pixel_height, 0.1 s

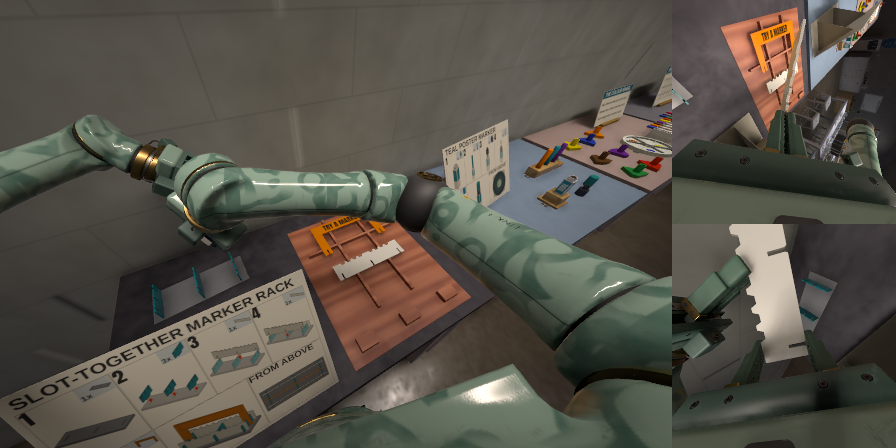R -260 327 292, -56 74 37, 68 67 -30, 54. L -252 318 391, 77 63 11, 64 -76 -11, 3. Base. Camera 629, 0 73 69, 100 0 0

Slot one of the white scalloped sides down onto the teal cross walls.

R202230302501500501490 L222194311500500499497 B500500500
